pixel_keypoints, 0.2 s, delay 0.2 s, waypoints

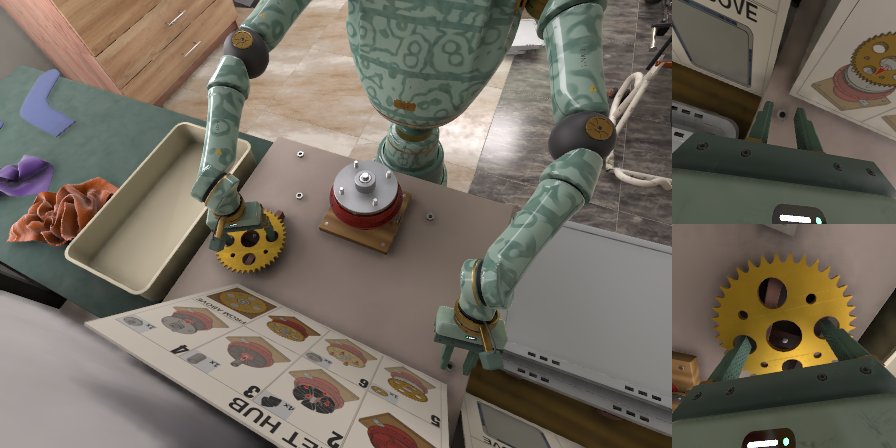R -212 33 825, 9 49 87, -99 11 4, 99. L 228 267 641, -5 84 54, -96 -18 20, 31. Base. Camera 755, -9 -49 -87

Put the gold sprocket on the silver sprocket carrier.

R396482501439515501388523501 L633643505603701504630712504 B500500500
